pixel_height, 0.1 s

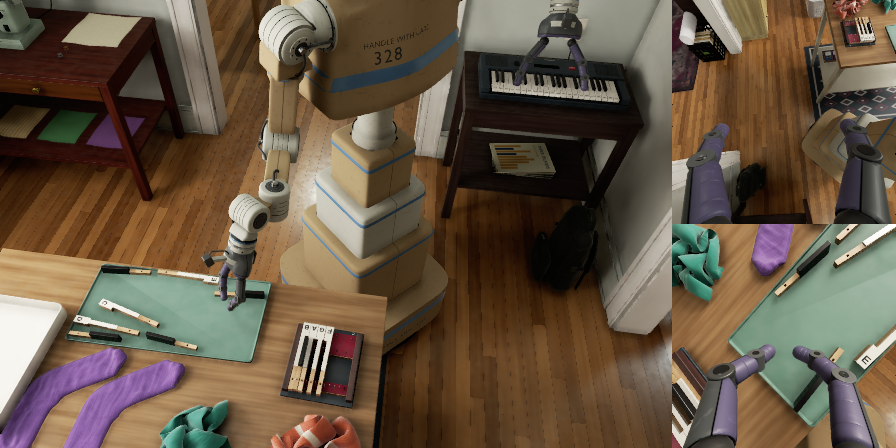R -246 1061 683, -28 89 -35, -54 16 83, 20, tips 0 -18 146, 0 18 146. L 499 719 1056, -7 82 -57, -98 5 19, 126, tips 0 75 146, 0 -74 147. Base. Camera 1149, 0 76 65, 100 0 0

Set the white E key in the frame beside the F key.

R212289085501520501501t500500499i500500500 L550081430 B500500500
